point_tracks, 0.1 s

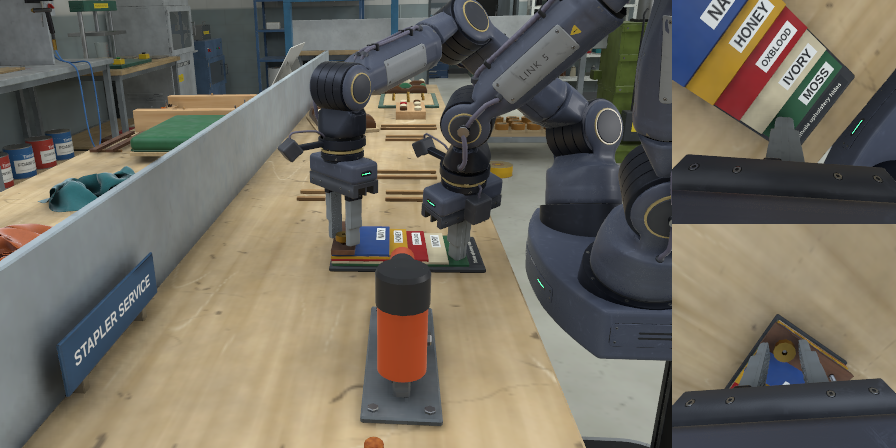R 12 14 952, 2 94 34, -59 -26 77, 34. L 187 40 947, 4 82 57, 87 -32 39, 0. Base. Camera 388, -2 -94 -34
0: (341.4, 156.4, 0.911)
1: (353.8, 237.3, 0.931)
2: (332.7, 227.7, 0.972)
10: (462.4, 182.2, 0.879)
11: (461.6, 247.1, 0.951)
12: (451.3, 251.4, 0.943)
base: (0.000, 0.000, 0.000)

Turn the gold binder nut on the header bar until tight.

0: (342.0, 157.1, 0.911)
1: (360.1, 235.1, 0.941)
2: (327.5, 231.0, 0.962)
10: (462.0, 185.9, 0.881)
11: (461.0, 250.2, 0.954)
12: (450.7, 254.6, 0.946)
